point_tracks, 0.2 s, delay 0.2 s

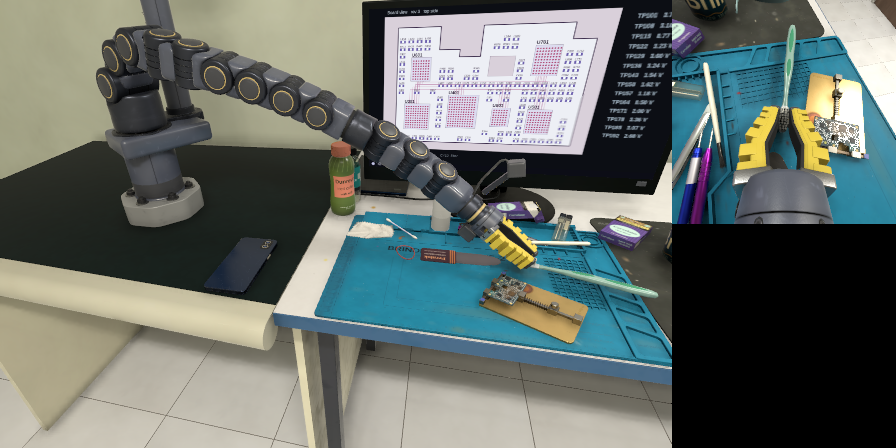R 293 46 612, 73 67 -14, -54 44 -72, 5. Camera 395, -5 -87 -50
0: (462.9, 201.3, 0.629)
1: (524.2, 248.3, 0.621)
2: (520.9, 256.2, 0.603)

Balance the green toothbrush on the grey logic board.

0: (459.8, 194.0, 0.623)
1: (521.2, 242.2, 0.613)
2: (518.5, 248.5, 0.599)
